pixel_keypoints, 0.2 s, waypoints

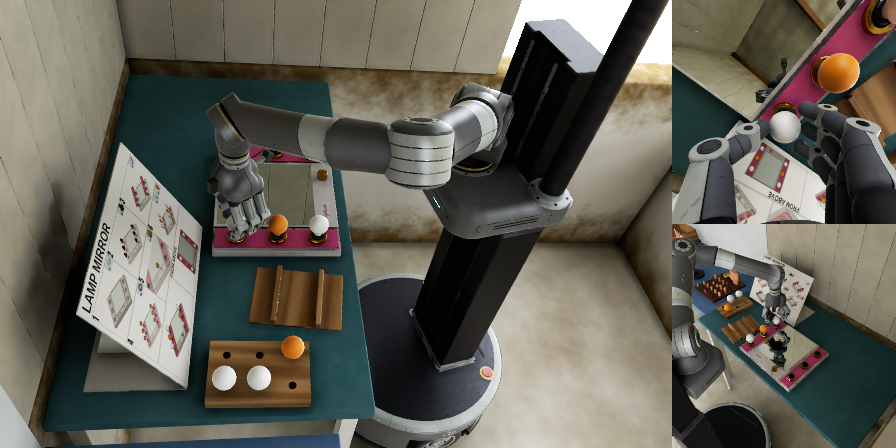R -226 -12 1328, -11 67 73, 68 59 -44, 42, tips 0 -32 176, 30 27 177, 0 34 179, -30 26 177. Base. Camera 1923, 11 -67 -73

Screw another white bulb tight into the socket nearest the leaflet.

R399433502391477503409504500t500496500i500505500m500504500r500506500 B500500500
